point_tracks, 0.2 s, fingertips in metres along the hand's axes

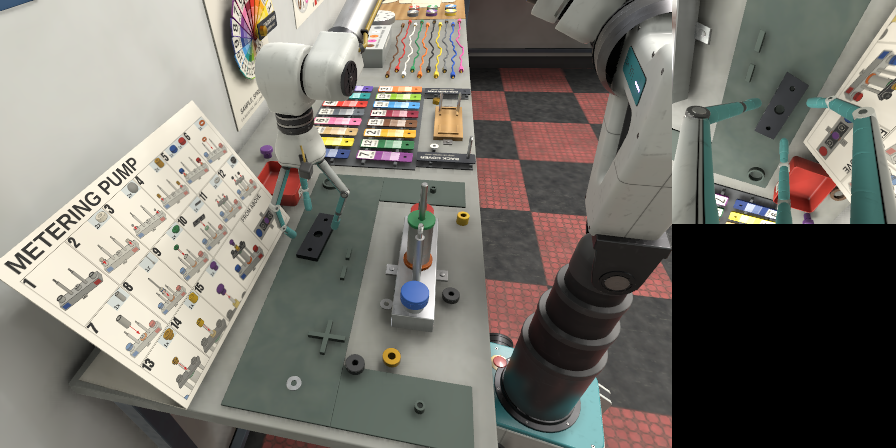R -47 -6 771, 8 75 66, -94 -15 29, 79, tips 0 -46 199, 40 23 200, -40 23 199. Base. Camera 550, -7 -75 -66
0: (302.4, 168.6, 0.692)
1: (334.7, 223.8, 0.757)
2: (287.8, 216.2, 0.786)
3 thumb: (0.000, -0.046, 0.199)
4 index: (0.040, 0.023, 0.200)
5 middle: (-0.040, 0.023, 0.199)
base: (0.000, 0.000, 0.000)

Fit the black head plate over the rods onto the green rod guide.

0: (303.3, 171.9, 0.702)
1: (334.8, 226.4, 0.767)
2: (288.3, 218.5, 0.795)
4 index: (0.039, 0.023, 0.200)
